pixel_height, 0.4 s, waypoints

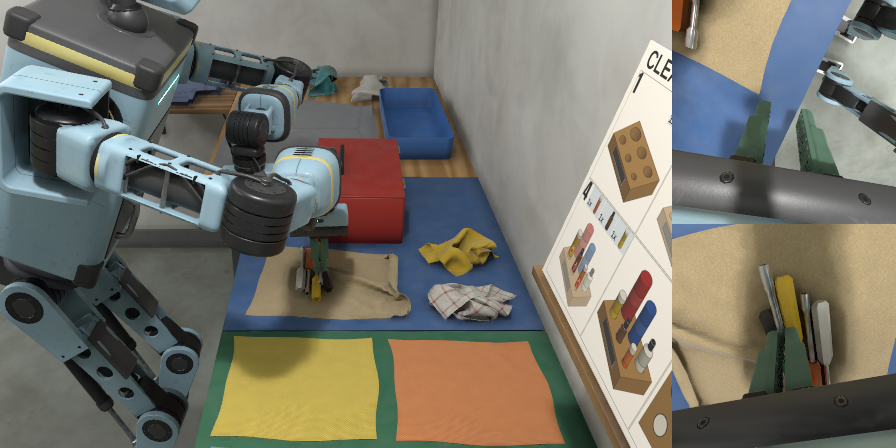R -33 710 1117, 2 100 -6, -100 1 -4, 5. L -183 693 1273, -2 100 0, -99 -2 -15, 26. Base. Camera 769, 0 48 87, 100 0 0

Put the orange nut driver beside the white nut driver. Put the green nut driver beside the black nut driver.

R320259056498488500495 L250217077499524500503 B500500500
